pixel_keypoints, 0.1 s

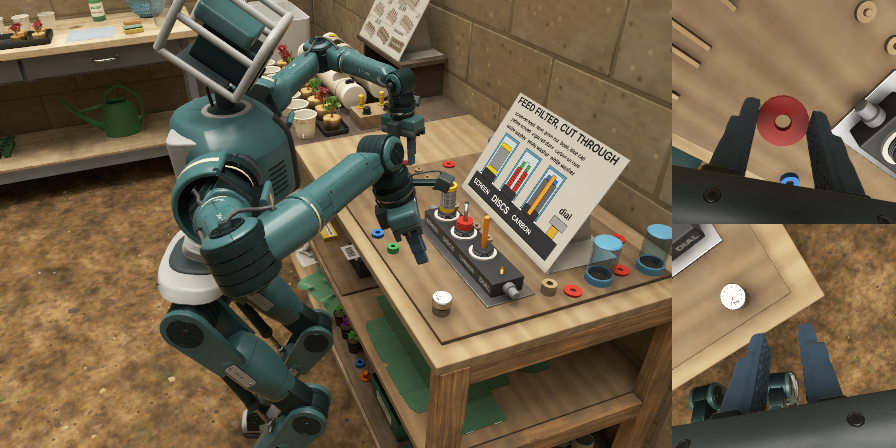R 150 49 996, 38 77 51, -2 56 -83, 23. L 184 -177 1503, 11 86 50, 71 29 -65, 37. Base. Camera 834, -4 -83 -55

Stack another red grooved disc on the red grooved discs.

R561460500581529500584550500 L578335455587404460573396459 B500500500
